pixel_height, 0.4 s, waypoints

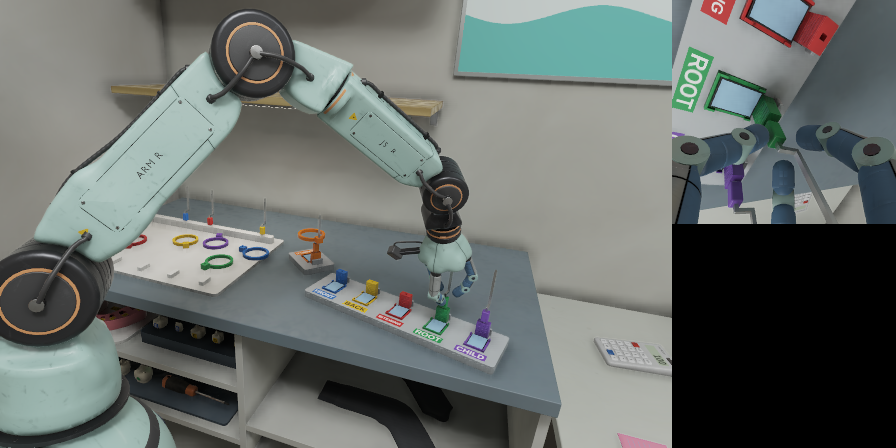R 235 406 724, 22 93 28, 54 -36 76, 25, tips 0 -22 146, 17 9 146, -17 10 146. Base. Camera 487, 1 35 94, 100 -4 0

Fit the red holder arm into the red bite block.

R437288094500500500502t500500500i502501501m499502501 B501500500
